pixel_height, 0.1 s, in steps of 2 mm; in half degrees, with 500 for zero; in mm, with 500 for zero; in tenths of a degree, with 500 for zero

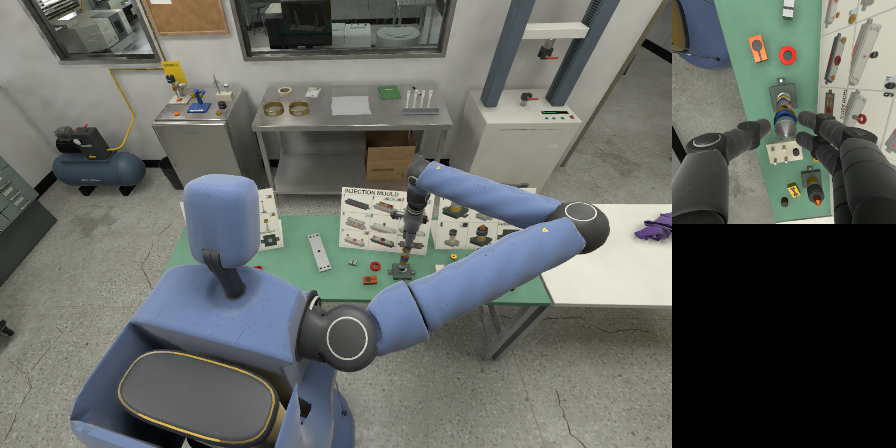R 259 995 793, 1 100 1, 26 -1 97, 34, tips 0 -29 177, 15 27 179, -15 27 178. Base. Camera 2012, -3 74 67, 100 3 0

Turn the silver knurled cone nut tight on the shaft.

R408240509499452499499t500501500i500501500m500501500 B500500500
